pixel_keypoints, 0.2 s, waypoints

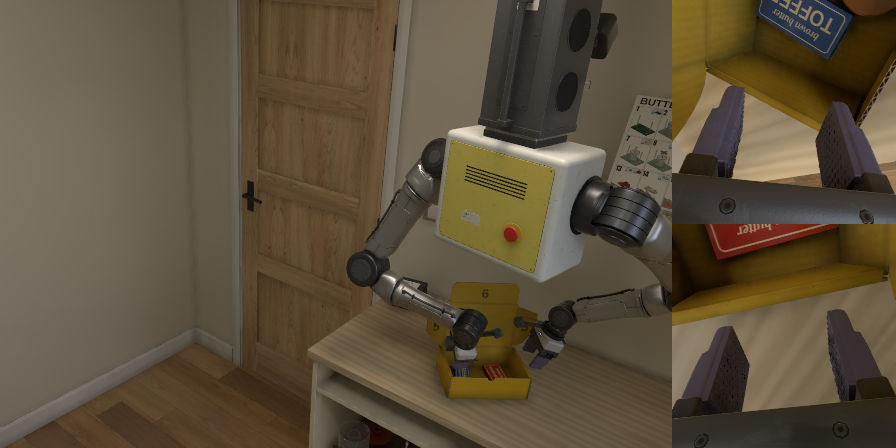R 587 394 1706, -35 79 50, -3 -54 84, 56. L 352 376 1650, -1 60 80, 4 80 -60, 52. Base. Camera 1076, 6 -92 -38

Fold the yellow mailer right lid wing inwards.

R717654483703707498696675493 L617663505619716493614684499 B500500500
